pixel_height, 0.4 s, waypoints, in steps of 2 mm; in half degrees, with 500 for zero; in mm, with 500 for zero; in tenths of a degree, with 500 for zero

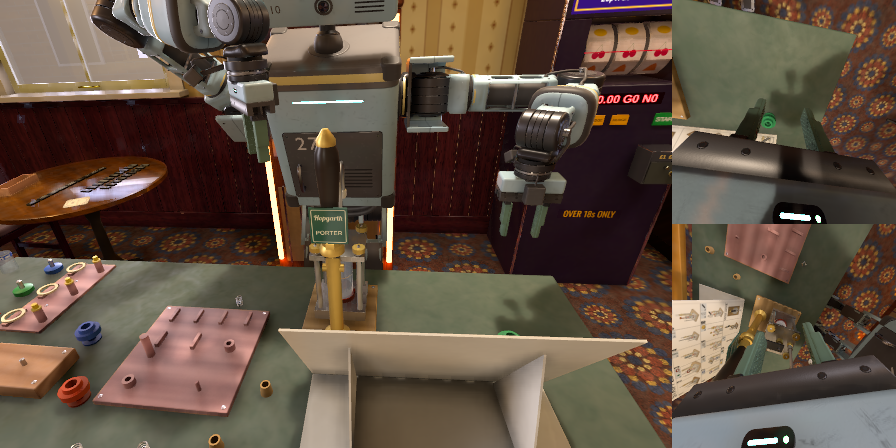R -150 186 641, -1 100 0, -46 0 89, 52. L 365 384 658, 0 100 0, 98 0 -19, 50. Base. Camera 1346, -2 47 88, 100 5 0

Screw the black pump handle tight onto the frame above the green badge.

R252155574500500500500 L519229481
